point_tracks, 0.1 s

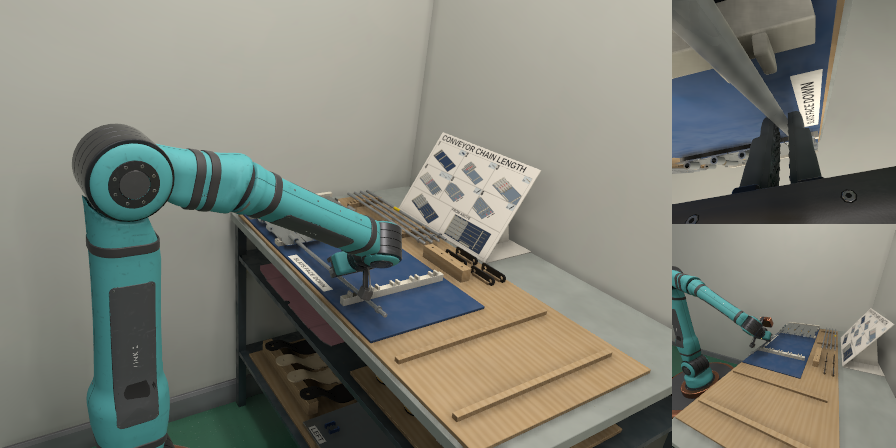R 3 117 1334, -41 33 85, -87 15 -48, 9. Camera 705, 7 -91 -40
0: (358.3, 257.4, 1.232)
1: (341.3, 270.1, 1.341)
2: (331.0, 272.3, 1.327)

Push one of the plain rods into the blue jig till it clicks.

0: (356.5, 255.7, 1.238)
1: (338.1, 268.7, 1.345)
2: (331.0, 270.2, 1.335)
